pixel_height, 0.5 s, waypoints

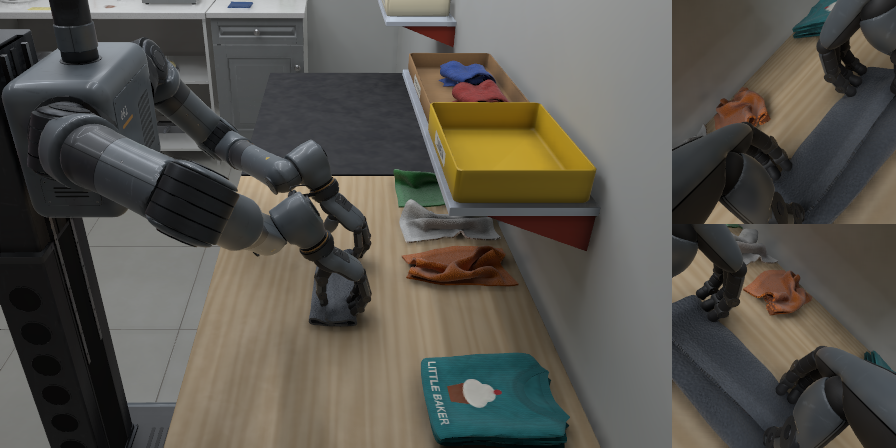R 7 749 960, -13 99 -2, 98 13 14, 38, tips 17 19 124, 26 74 125, 6 74 125, -15 74 121. L 15 749 1130, -12 99 3, -95 -13 27, 38, tips 17 -19 124, 26 -74 125, 6 -74 125, -15 -74 121. Base. Camera 782, 0 51 86, 100 0 0

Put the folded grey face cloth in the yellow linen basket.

R348298038501503500488t500511498i499493499m500496500r500495500 L348251037500494500492t500496500i499504499m500504500r500503500 B500500500
